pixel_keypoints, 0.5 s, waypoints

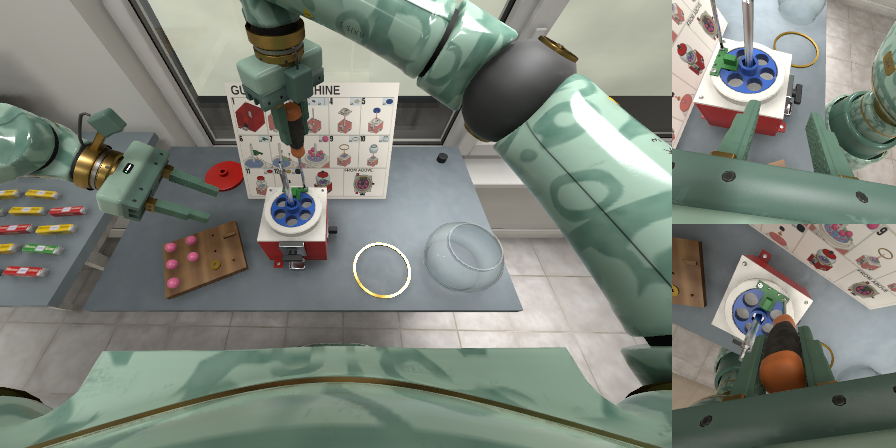R -74 -164 398, -1 49 87, 71 -61 35, 29. L -228 -37 393, 80 31 51, -1 86 -50, 46. Base. Head 0 60. Camera 557, 0 -50 -86

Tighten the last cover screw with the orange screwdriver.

R445247511449359537468366478 L283424504365491504377445503 B500500500
